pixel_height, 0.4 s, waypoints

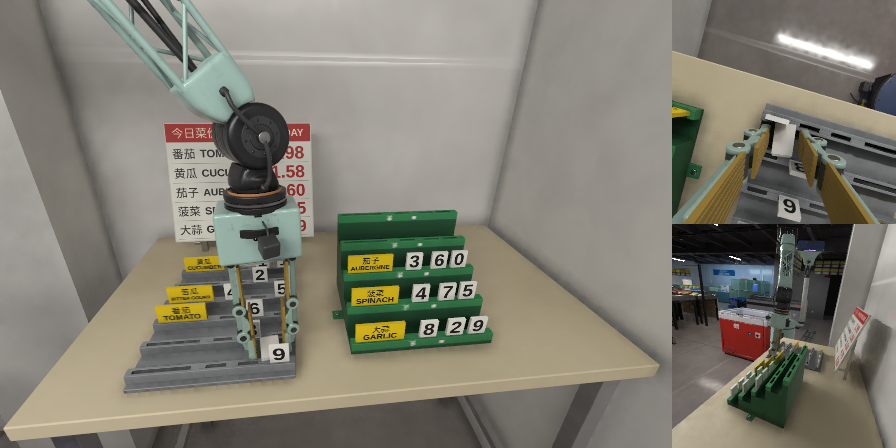R -109 415 435, 2 100 -8, -97 0 -26, 46. Base. Camera 456, 1 41 91, 100 -1 0

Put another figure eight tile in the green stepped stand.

R268338041499499499460 B499500500
